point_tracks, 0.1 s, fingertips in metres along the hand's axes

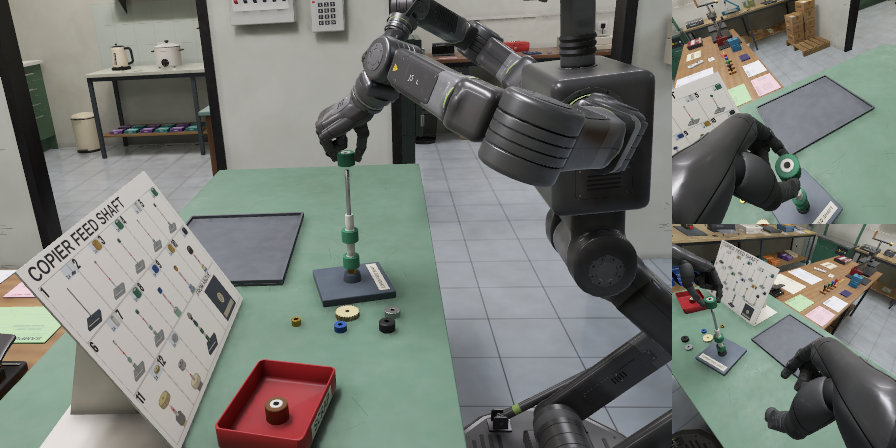R 115 -308 1368, 19 98 -6, -95 16 -28, 26, tips 15 18 124, 15 75 125, 6 44 74, -10 40 66, -21 39 59. L 17 -125 1100, 14 70 70, 98 3 -22, 15, tips 15 -26 124, 15 -67 125, 7 -45 63, -10 -43 56, -22 -42 51. Base. Camera 540, -6 -93 -35
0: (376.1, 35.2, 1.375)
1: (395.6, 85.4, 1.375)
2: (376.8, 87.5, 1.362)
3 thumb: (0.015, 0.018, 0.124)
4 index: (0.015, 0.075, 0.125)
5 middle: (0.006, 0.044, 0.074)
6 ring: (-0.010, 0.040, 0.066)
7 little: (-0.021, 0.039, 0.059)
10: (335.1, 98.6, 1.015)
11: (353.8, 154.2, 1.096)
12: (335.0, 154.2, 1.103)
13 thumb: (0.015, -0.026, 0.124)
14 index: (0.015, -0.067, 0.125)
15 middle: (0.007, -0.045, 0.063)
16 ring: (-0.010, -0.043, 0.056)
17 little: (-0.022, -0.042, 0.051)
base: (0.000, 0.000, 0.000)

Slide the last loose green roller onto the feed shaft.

0: (376.1, 35.1, 1.375)
1: (395.7, 85.4, 1.375)
2: (376.7, 87.5, 1.362)
3 thumb: (0.016, 0.018, 0.124)
6 ring: (-0.010, 0.040, 0.065)
7 little: (-0.021, 0.040, 0.059)
10: (335.4, 102.0, 1.016)
11: (350.0, 157.3, 1.098)
12: (339.2, 157.3, 1.103)
13 thumb: (0.016, -0.039, 0.121)
14 index: (0.017, -0.053, 0.121)
17 little: (-0.021, -0.042, 0.051)
